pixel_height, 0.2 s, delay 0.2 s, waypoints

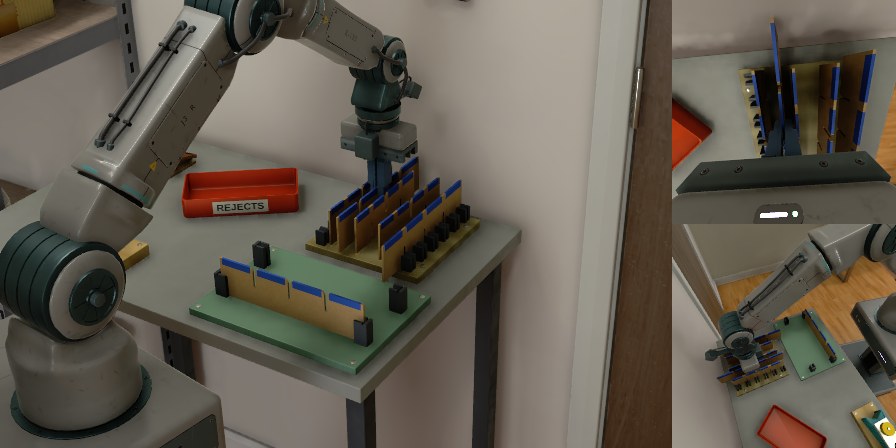R 39 818 1552, 0 100 0, 83 0 -55, 2. Base. Camera 869, -2 49 87, 100 4 0

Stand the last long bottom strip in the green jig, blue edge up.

R377159110500501500498 B500500500
